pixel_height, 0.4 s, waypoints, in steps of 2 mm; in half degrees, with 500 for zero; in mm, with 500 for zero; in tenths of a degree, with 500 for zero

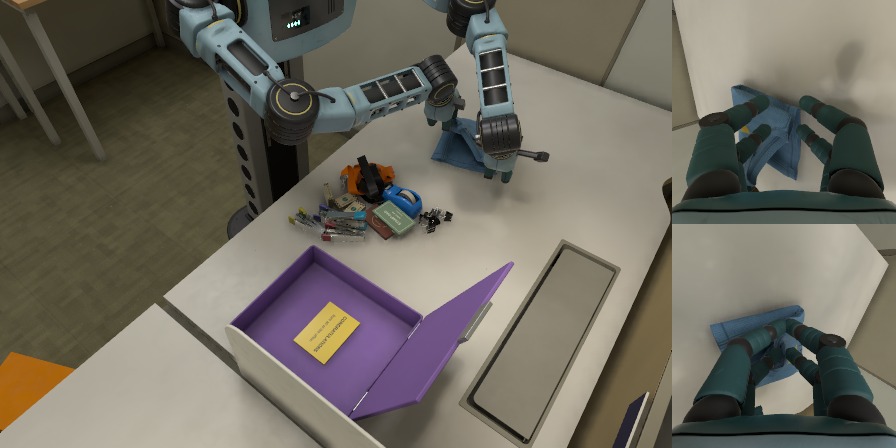R 262 720 941, 30 81 51, 34 -59 74, 0, tips 19 -3 132, 19 6 133, -19 8 133, -19 -8 132. L 384 752 816, 35 78 52, -30 62 -73, 30, tips 19 23 131, 19 -23 131, -19 -23 131, -19 23 131. Base. Camera 1563, 0 77 64, 100 0 0

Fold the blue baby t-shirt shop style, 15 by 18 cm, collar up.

R446110426496500500501t500521488i500467478m500469480r500531480 L503160406t500500499i500500500m500500500r500500500 B500500500
